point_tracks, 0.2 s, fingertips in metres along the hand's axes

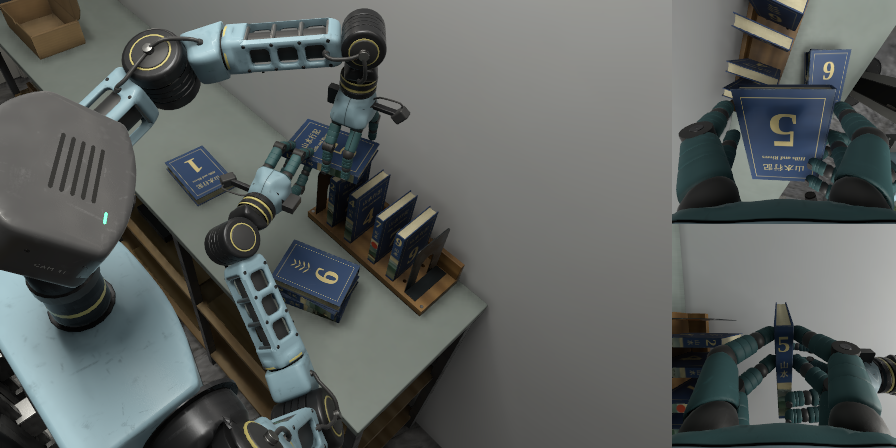R -66 -123 937, 43 -68 59, 6 -63 -77, 12, tips 18 -15 130, 19 14 130, -19 14 131, -19 -15 130. L 25 -134 934, -7 62 78, -44 68 -58, 104, tips 19 59 131, 19 -61 132, -19 -60 132, -19 60 132. Base. Camera 1748, 7 -62 -78
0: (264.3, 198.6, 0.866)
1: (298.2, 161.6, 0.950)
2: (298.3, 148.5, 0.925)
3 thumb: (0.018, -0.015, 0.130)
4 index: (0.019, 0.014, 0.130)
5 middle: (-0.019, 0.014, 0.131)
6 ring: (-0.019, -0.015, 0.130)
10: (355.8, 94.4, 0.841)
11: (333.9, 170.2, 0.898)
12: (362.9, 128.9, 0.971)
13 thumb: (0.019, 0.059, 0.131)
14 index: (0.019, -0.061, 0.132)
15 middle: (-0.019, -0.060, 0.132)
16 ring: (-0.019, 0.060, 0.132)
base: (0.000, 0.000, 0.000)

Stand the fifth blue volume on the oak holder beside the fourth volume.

0: (266.1, 198.8, 0.865)
1: (300.1, 159.1, 0.943)
2: (300.8, 151.2, 0.928)
3 thumb: (0.018, -0.003, 0.125)
4 index: (0.019, -0.007, 0.121)
5 middle: (-0.019, -0.007, 0.121)
6 ring: (-0.019, 0.006, 0.120)
10: (360.6, 65.6, 0.806)
11: (336.2, 147.7, 0.861)
12: (368.3, 104.2, 0.938)
13 thumb: (0.019, 0.066, 0.131)
14 index: (0.019, -0.065, 0.132)
15 middle: (-0.019, -0.064, 0.132)
16 ring: (-0.019, 0.066, 0.132)
